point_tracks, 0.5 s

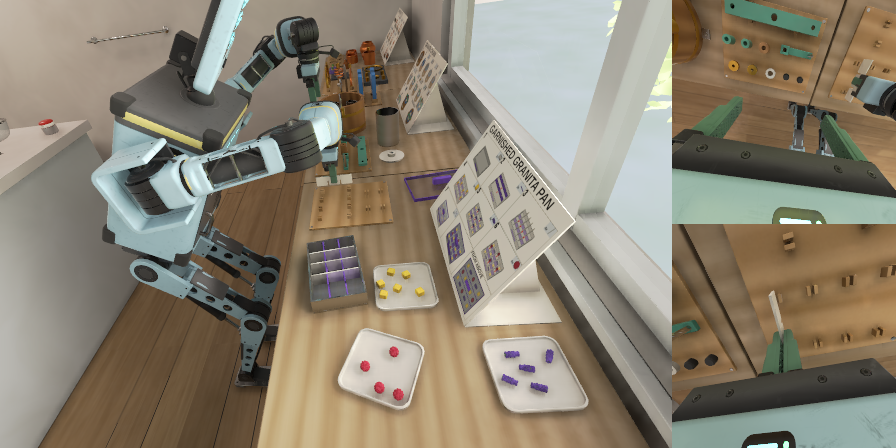R -6 -149 1187, 13 78 61, -3 62 -78, 2. L -68 -426 1235, 14 78 60, -4 61 -79, 110. Base. Camera 659, -13 -79 -60
0: (327.9, 144.2, 1.114)
1: (333.1, 175.8, 1.196)
2: (332.9, 179.3, 1.178)
10: (308.6, 61.2, 1.163)
11: (313.3, 105.1, 1.184)
12: (316.5, 92.0, 1.286)
base: (0.000, 0.000, 0.000)

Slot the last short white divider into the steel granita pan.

0: (325.8, 146.3, 1.036)
1: (332.0, 180.0, 1.118)
2: (331.9, 183.9, 1.100)
